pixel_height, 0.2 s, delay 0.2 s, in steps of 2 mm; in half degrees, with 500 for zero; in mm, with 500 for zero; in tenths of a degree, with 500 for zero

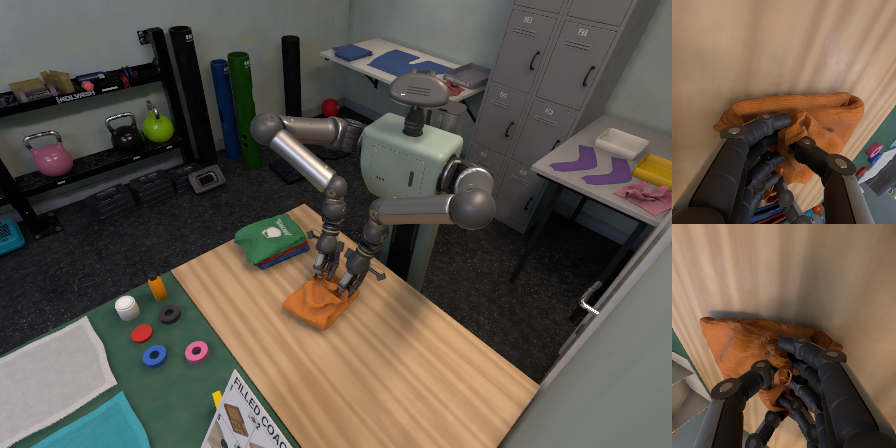R -12 980 853, -14 89 -44, 58 44 69, 3, tips 0 -12 145, 23 2 145, 0 9 148, -23 0 145. L 58 979 789, -39 89 -25, -51 -43 -74, 2, tips 0 10 144, 23 -2 144, 0 -10 149, -23 1 145. Base. Camera 1824, 2 66 75, 100 -3 0

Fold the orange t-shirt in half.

R322273423507499495528t500487500i500521501m500516499r500523501 L343288423507500495529t500515501i500479502m500486498r500476502
